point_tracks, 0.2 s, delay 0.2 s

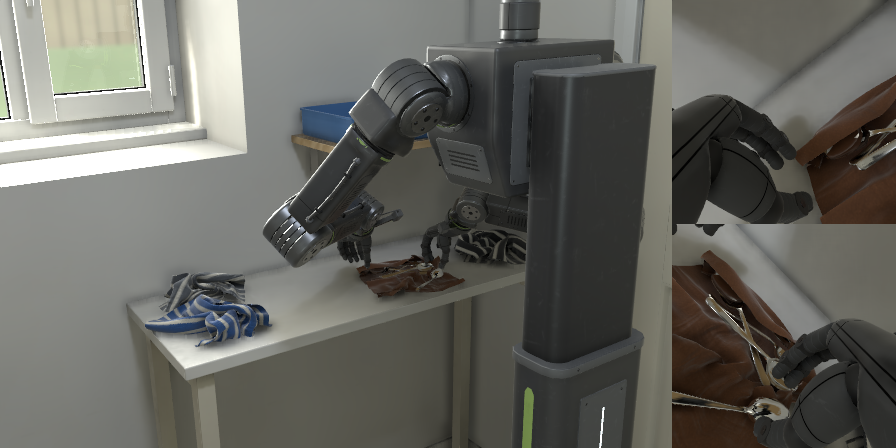R 234 87 1690, -2 92 38, -53 -33 78, 33, tips 13 18 104, 20 64 105, 5 64 105, -8 34 53, -18 33 48. L 64 84 1679, 18 88 44, 37 36 -86, 28, tips 12 -20 105, 18 -60 105, 4 -60 105, -11 -60 102, -23 -61 92. Base. Camera 1420, -3 -96 -29
0: (438.6, 212.3, 1.644)
1: (442.2, 264.2, 1.669)
2: (427.8, 255.8, 1.711)
3: (0.013, 0.018, 0.104)
4: (0.020, 0.064, 0.105)
5: (0.005, 0.064, 0.105)
6: (-0.008, 0.034, 0.053)
7: (-0.018, 0.033, 0.048)
10: (353.8, 213.3, 1.626)
11: (366.8, 263.0, 1.659)
12: (358.4, 254.9, 1.700)
13: (0.012, -0.020, 0.105)
14: (0.018, -0.060, 0.105)
15: (0.004, -0.060, 0.105)
16: (-0.011, -0.060, 0.102)
17: (-0.023, -0.061, 0.092)
base: (0.000, 0.000, 0.000)

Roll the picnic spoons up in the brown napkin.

0: (445.2, 201.0, 1.693)
1: (446.4, 251.1, 1.722)
2: (433.9, 243.6, 1.758)
3: (0.013, 0.021, 0.104)
4: (0.020, 0.060, 0.105)
5: (0.005, 0.061, 0.105)
6: (-0.008, 0.034, 0.055)
7: (-0.017, 0.033, 0.050)
10: (353.7, 213.4, 1.626)
11: (366.7, 263.1, 1.659)
12: (358.3, 254.9, 1.700)
13: (0.012, -0.019, 0.105)
14: (0.017, -0.060, 0.105)
